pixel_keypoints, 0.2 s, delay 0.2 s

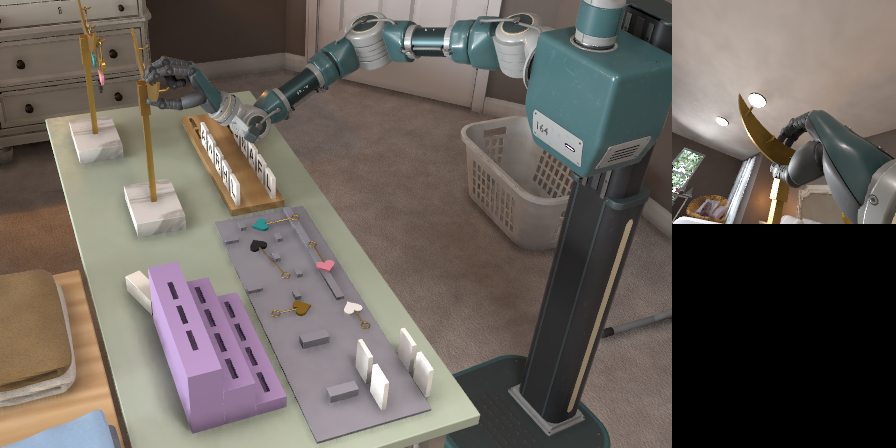R -350 -258 1530, -92 18 -34, 1 -86 -50, 31, tips 15 24 124, 23 70 125, 6 70 125, -10 42 56, -22 41 52. Base. Camera 1786, 5 -81 -59

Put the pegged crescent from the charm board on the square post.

R379295505319319502318293507t501518496i500492498m500492497r500500500l500501500 B500500500
